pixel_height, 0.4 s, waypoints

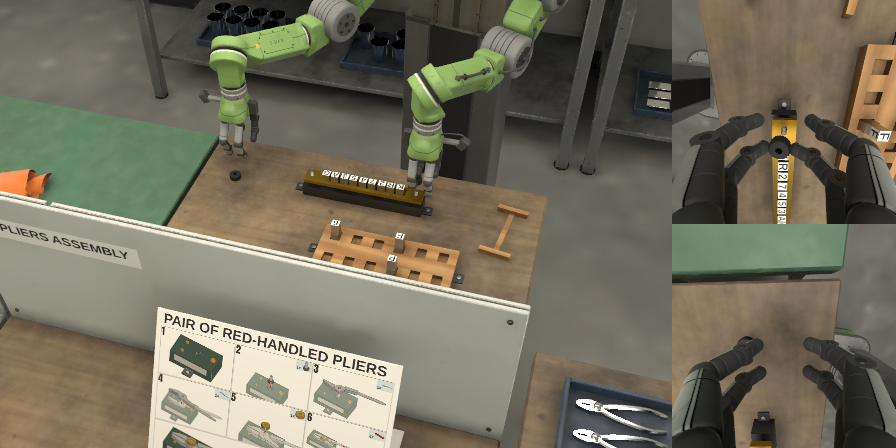R -263 1270 1524, 0 100 0, 30 0 95, 44, tips 18 -30 146, 18 30 147, -18 30 147, -18 -30 147. L 161 1236 1342, 0 100 0, -30 0 -95, 44, tips 19 30 147, 18 -30 146, -18 -25 148, -18 14 145. Base. Camera 1330, -2 71 70, 100 3 0

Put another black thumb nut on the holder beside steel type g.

R236147060500500500501t500499500i500499500m500499500r500501500 L423180094499500500501t500500500i500500500m500507498r500494498 B500500500
